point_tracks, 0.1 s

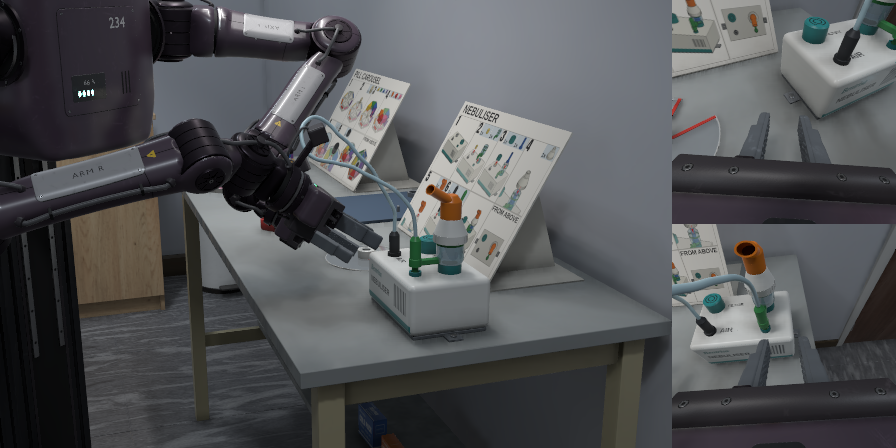R 45 17 1242, 81 46 37, 28 25 -93, 31. L 20 47 1510, 84 53 -9, -26 26 -93, 31. Base. Camera 1312, -1 -96 -27
0: (296.9, 194.7, 1.198)
1: (361.2, 230.2, 1.266)
2: (372.4, 239.8, 1.219)
10: (288.2, 213.6, 1.520)
11: (343.2, 254.8, 1.486)
12: (350.5, 246.2, 1.534)
base: (0.000, 0.000, 0.000)

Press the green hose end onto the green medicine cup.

0: (280.7, 192.0, 1.170)
1: (347.2, 228.5, 1.238)
2: (358.2, 238.3, 1.190)
10: (288.2, 213.6, 1.520)
11: (343.2, 254.7, 1.486)
12: (350.5, 246.1, 1.533)
